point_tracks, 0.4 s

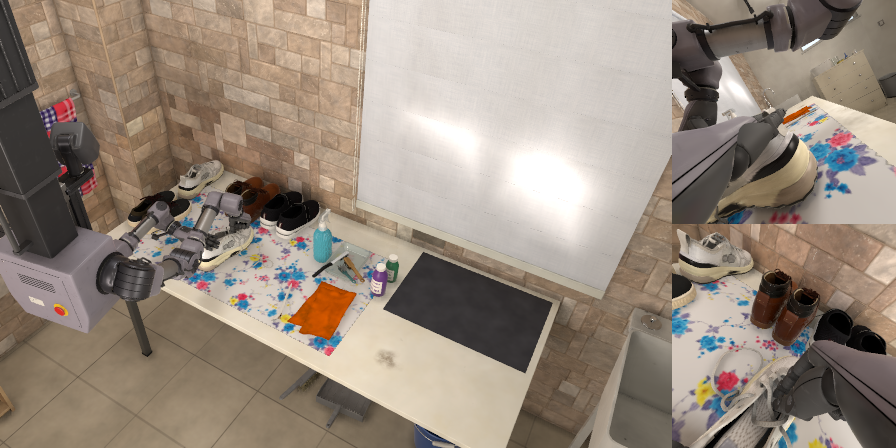R -428 33 2288, -28 82 50, 36 -40 84, 0, tips 15 41 125, 21 52 126, 5 43 74, -11 40 66, -27 38 59. L -562 132 2239, 38 86 33, -84 18 51, 30, tips 56 -104 74, 30 -143 97, 5 -153 102, -20 -145 97, -45 -127 78. Base. Camera 2333, 2 -77 -64
0: (238.0, 206.9, 2.228)
1: (231.3, 231.8, 2.280)
2: (233.8, 229.8, 2.297)
3: (0.015, 0.041, 0.125)
4: (0.021, 0.052, 0.126)
5: (0.005, 0.043, 0.074)
6: (-0.011, 0.040, 0.066)
7: (-0.027, 0.038, 0.059)
10: (183.6, 230.0, 2.200)
11: (193.2, 256.1, 2.252)
12: (201.9, 254.3, 2.227)
13: (0.056, -0.104, 0.074)
14: (0.030, -0.143, 0.097)
15: (0.005, -0.153, 0.102)
16: (-0.020, -0.145, 0.097)
17: (-0.045, -0.127, 0.078)
base: (0.000, 0.000, 0.000)

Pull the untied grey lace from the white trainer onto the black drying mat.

0: (237.7, 207.4, 2.227)
1: (231.0, 232.2, 2.279)
2: (233.5, 230.3, 2.296)
3: (0.016, 0.054, 0.122)
4: (0.020, 0.042, 0.122)
5: (0.005, 0.043, 0.071)
6: (-0.011, 0.040, 0.063)
7: (-0.027, 0.038, 0.057)
10: (184.0, 232.8, 2.205)
11: (193.3, 258.9, 2.254)
12: (199.7, 257.8, 2.238)
13: (0.051, -0.105, 0.075)
14: (0.026, -0.135, 0.106)
15: (0.005, -0.153, 0.103)
16: (-0.015, -0.131, 0.110)
17: (-0.043, -0.128, 0.075)
